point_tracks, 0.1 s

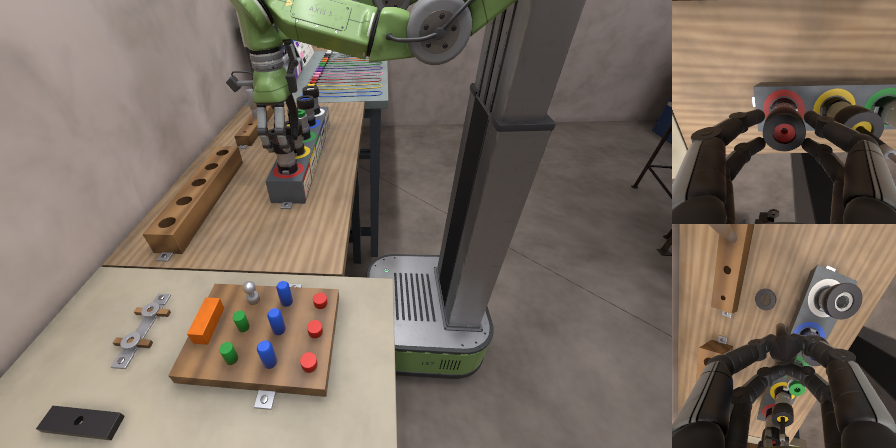R -150 -400 895, 6 77 64, 97 -20 15, 9, tips 18 -14 146, 18 12 147, -18 7 144, -18 -3 143. L -117 -184 716, 7 76 64, 15 -64 75, 43, tips 18 30 146, 18 -29 146, -18 -30 146, -18 30 146. Base. Camera 1304, -7 -77 -64
0: (272.4, 27.4, 0.819)
1: (275.1, 78.3, 0.893)
2: (285.7, 76.9, 0.898)
3: (0.018, -0.014, 0.146)
4: (0.018, 0.012, 0.147)
5: (-0.018, 0.007, 0.144)
6: (-0.018, -0.003, 0.143)
10: (270.7, 82.4, 0.639)
11: (285.5, 132.9, 0.739)
12: (277.5, 145.8, 0.692)
13: (0.018, 0.030, 0.146)
14: (0.018, -0.029, 0.146)
15: (-0.018, -0.030, 0.146)
16: (-0.018, 0.030, 0.146)
base: (0.000, 0.000, 0.000)

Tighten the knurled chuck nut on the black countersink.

0: (284.8, 21.1, 0.795)
1: (288.8, 73.8, 0.870)
2: (296.0, 72.6, 0.874)
3: (0.018, 0.001, 0.139)
4: (0.018, -0.013, 0.135)
5: (-0.018, -0.009, 0.136)
6: (-0.018, 0.012, 0.136)
10: (271.4, 82.2, 0.639)
11: (285.8, 132.9, 0.739)
12: (278.5, 145.7, 0.692)
14: (0.018, -0.030, 0.146)
